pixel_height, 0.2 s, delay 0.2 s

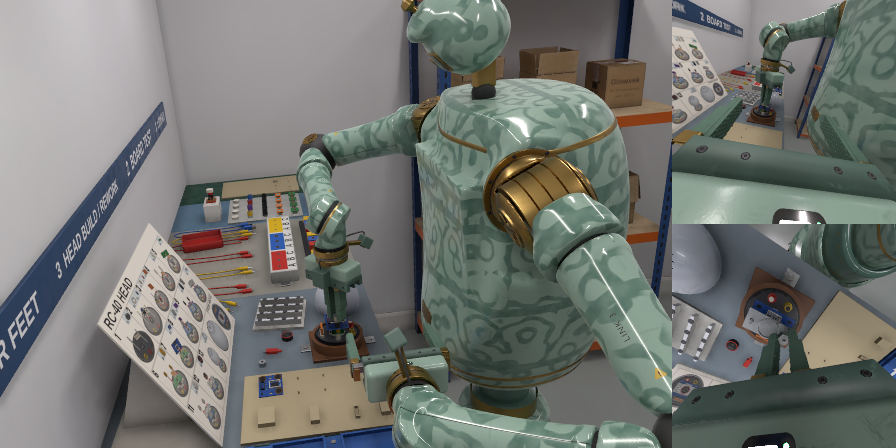R -42 625 1072, 1 100 1, 75 0 -66, 14. L 47 510 790, -13 1 99, 99 0 13, 110. Base. Camera 718, -3 37 93, 100 7 0

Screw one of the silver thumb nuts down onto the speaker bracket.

R336312091499611501496 L389336208500500500500 B500500500
